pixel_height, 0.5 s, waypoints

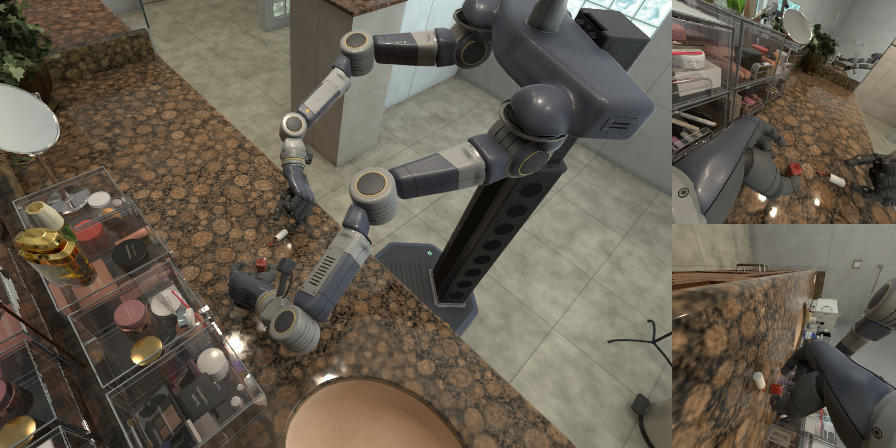R -68 736 590, -49 62 -61, 78 0 -62, 20, tips 15 22 125, 15 71 125, 6 44 74, -10 40 66, -21 39 60. L -119 719 443, 6 56 83, 100 0 -7, 31, tips 15 -15 125, 15 -78 125, 6 -44 75, -10 -40 66, -21 -39 60. Camera 787, 7 78 62, 100 -8 0

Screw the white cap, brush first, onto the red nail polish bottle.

R284231012499498500501t500500500i499500500m500500500r500500500l500501499 L259264026500501500499t500500500i500500500m500500500r500500500l500500500
